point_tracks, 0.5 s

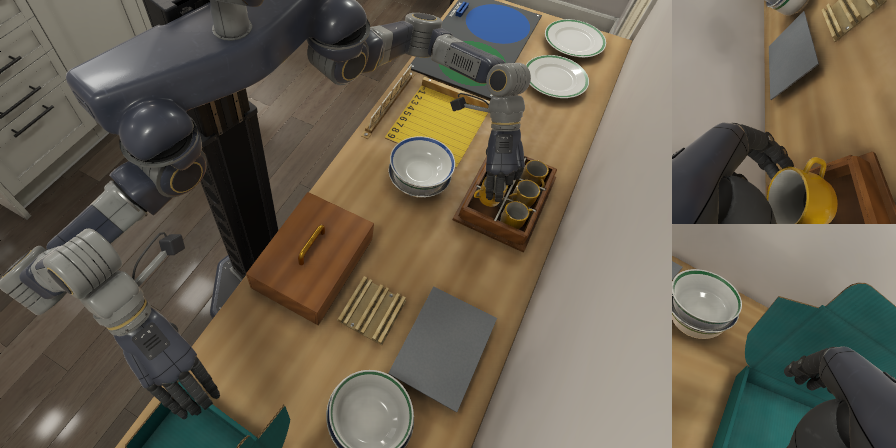R -227 220 747, 0 54 84, 70 61 -38, 96, tips 15 -12 123, 21 106 124, 4 106 125, -13 107 122, -28 104 102. L 365 -90 1121, 21 57 79, 20 -82 54, 49, tips 14 -14 124, 24 -78 125, 6 -78 125, -10 -43 56, -22 -42 51. Base. Camera 1877, 0 -54 -84
0: (164.2, 340.4, 0.646)
1: (165.8, 340.1, 0.770)
2: (209.7, 394.4, 0.725)
3: (0.015, -0.012, 0.123)
4: (0.021, 0.106, 0.124)
5: (0.004, 0.106, 0.125)
6: (-0.013, 0.107, 0.122)
7: (-0.028, 0.104, 0.102)
10: (496.5, 147.7, 1.026)
11: (493.9, 172.4, 1.139)
12: (493.3, 195.6, 1.102)
13: (0.014, -0.014, 0.124)
14: (0.024, -0.078, 0.125)
15: (0.006, -0.078, 0.125)
16: (-0.010, -0.043, 0.056)
17: (-0.022, -0.042, 0.051)
base: (0.000, 0.000, 0.000)

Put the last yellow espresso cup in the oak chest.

0: (164.2, 340.4, 0.646)
1: (165.7, 340.1, 0.770)
2: (209.7, 394.4, 0.725)
10: (490.8, 160.1, 1.060)
11: (488.5, 184.8, 1.170)
12: (488.2, 202.8, 1.141)
13: (0.015, -0.030, 0.122)
14: (0.023, -0.071, 0.124)
15: (0.006, -0.070, 0.123)
